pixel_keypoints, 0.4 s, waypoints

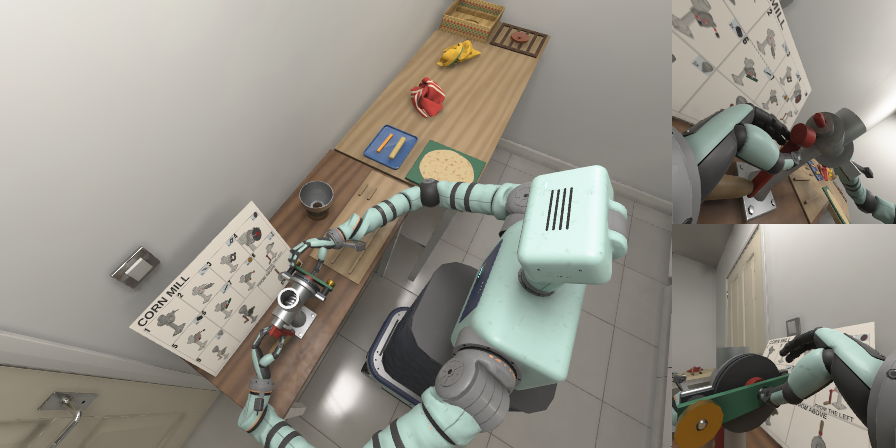R -90 124 847, -45 88 -14, -78 -46 -43, 52, tips 13 7 104, 18 72 105, 3 72 105. L -157 300 828, 67 -73 17, 73 58 -36, 20, tips 13 -24 103, 17 -56 105, 4 -58 104. Base. Camera 982, 0 -51 -86

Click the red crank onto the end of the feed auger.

R486509499475572495458559503t501505500i500500500m500500500 L410714502448671501437652505t499502501i500499500m500501501
